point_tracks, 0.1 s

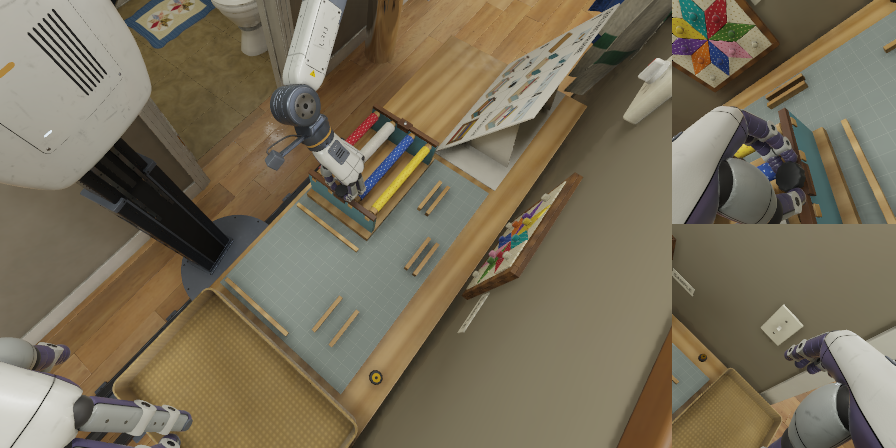R -173 129 256, 2 37 93, 90 41 -18, 96, tips 15 -12 123, 21 106 124, 4 106 125, -13 107 122, -28 104 102. L 12 -78 746, 1 36 93, -86 -48 20, 22, tips 16 -29 124, 24 -67 125, 6 -66 125, -10 -42 57, -22 -41 51. Base. Camera 802, -2 -37 -93
0: (-68.0, 418.6, 0.144)
1: (54.3, 354.5, 0.266)
2: (171.1, 429.3, 0.246)
3: (0.015, -0.012, 0.123)
4: (0.021, 0.106, 0.124)
5: (0.004, 0.106, 0.125)
6: (-0.013, 0.107, 0.122)
7: (-0.028, 0.104, 0.102)
10: (340.3, 159.6, 0.634)
11: (332.1, 184.0, 0.750)
12: (348.3, 192.6, 0.742)
13: (0.016, -0.029, 0.124)
14: (0.024, -0.067, 0.125)
15: (0.006, -0.066, 0.125)
16: (-0.010, -0.042, 0.057)
17: (-0.022, -0.041, 0.051)
base: (0.000, 0.000, 0.000)

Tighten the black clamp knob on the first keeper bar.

0: (-68.5, 419.5, 0.144)
1: (54.0, 354.9, 0.266)
2: (170.9, 429.7, 0.246)
10: (340.4, 159.8, 0.634)
11: (335.1, 185.8, 0.749)
12: (345.5, 191.3, 0.743)
13: (0.016, -0.040, 0.121)
14: (0.023, -0.062, 0.124)
15: (0.006, -0.059, 0.123)
16: (-0.011, -0.042, 0.057)
17: (-0.021, -0.042, 0.051)
